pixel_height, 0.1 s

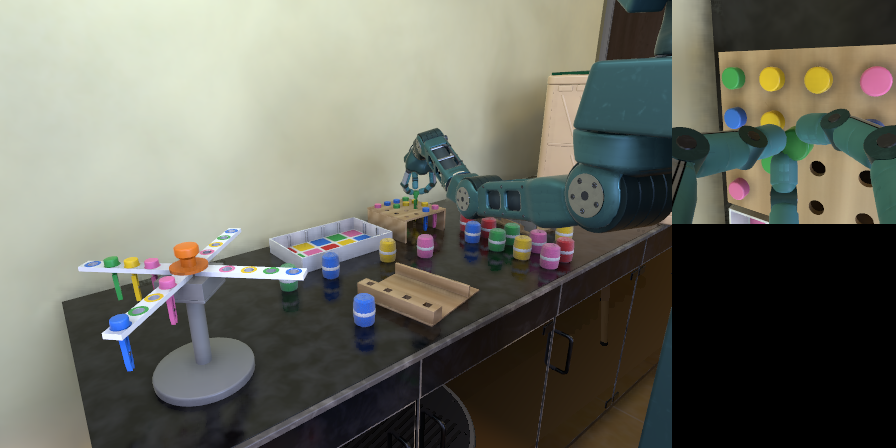R 238 337 1324, -2 87 49, 3 49 -87, 13, tips 0 -8 147, 16 9 151, -16 9 151. Base. Camera 475, -1 32 95, 100 4 0

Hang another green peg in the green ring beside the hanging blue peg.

R415184148500500500487t500500500i486492492m514492492 B500500500
